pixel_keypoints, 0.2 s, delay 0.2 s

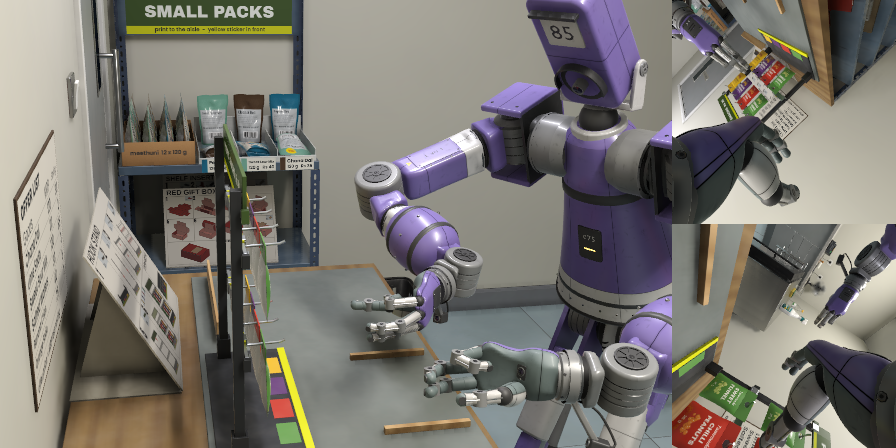R 49 149 1352, -98 10 -19, 21 30 -93, 90, tips 15 -6 125, 24 100 126, 7 100 126, -10 40 66. L 136 200 1020, -81 6 -58, 58 16 -80, 40, tips 15 -19 125, 24 -74 125, 7 -74 125, -10 -40 66. Base. Camera 757, 2 -95 -31

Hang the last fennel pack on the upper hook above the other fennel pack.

done
